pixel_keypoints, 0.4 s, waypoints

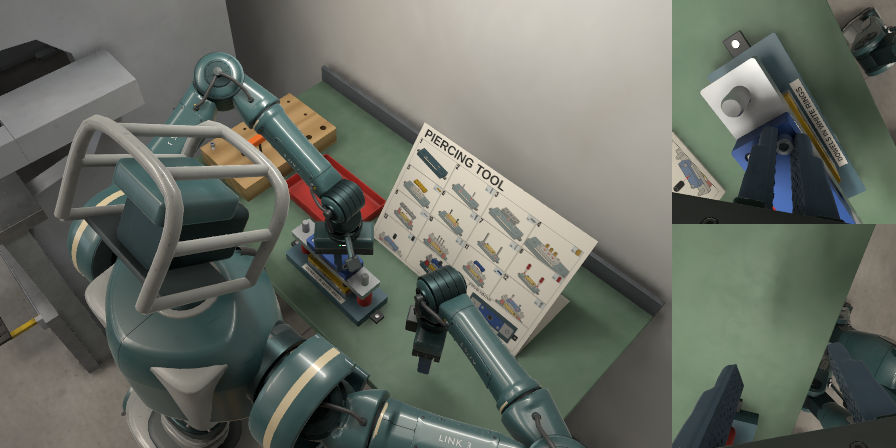R 166 224 1087, 3 60 80, -31 77 -56, 66. L 19 84 1226, 3 59 80, -100 -1 4, 12. Base. Camera 1160, -2 -60 -80

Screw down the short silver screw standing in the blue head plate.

R598637500 L507509500505555503511565497 B500500500
